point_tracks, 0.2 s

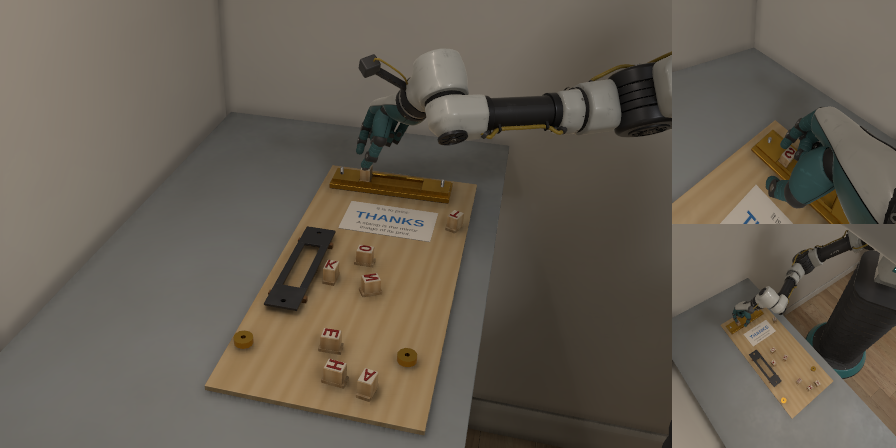R 48 -117 1253, -40 80 45, -12 -53 84, 25, tips 15 19 124, 16 74 125, 6 44 74, -10 40 66, -22 39 59. Base. Camera 654, 1 -85 -53
0: (394.1, 91.5, 1.199)
1: (365.1, 159.8, 1.234)
2: (361.0, 147.9, 1.272)
3: (0.015, 0.019, 0.124)
4: (0.016, 0.074, 0.125)
5: (0.006, 0.044, 0.074)
6: (-0.010, 0.040, 0.066)
7: (-0.022, 0.039, 0.059)
base: (0.000, 0.000, 0.000)

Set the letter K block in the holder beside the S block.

0: (384.3, 89.4, 1.177)
1: (366.0, 163.6, 1.203)
2: (352.6, 152.7, 1.236)
4: (0.015, 0.074, 0.125)
5: (0.006, 0.044, 0.075)
